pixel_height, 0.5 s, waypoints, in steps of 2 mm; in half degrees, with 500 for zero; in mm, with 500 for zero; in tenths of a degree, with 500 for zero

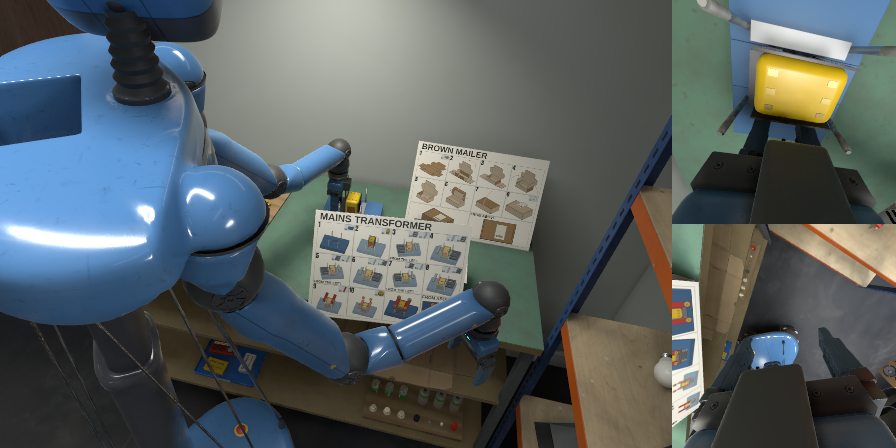R 344 955 628, 0 100 0, 38 0 -93, 94. L 41 1033 1299, 0 100 0, -23 0 -97, 38. Base. Camera 1936, 3 65 76, 100 -4 0

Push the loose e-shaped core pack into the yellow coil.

R466360491 L337204452500500500500 B500500500
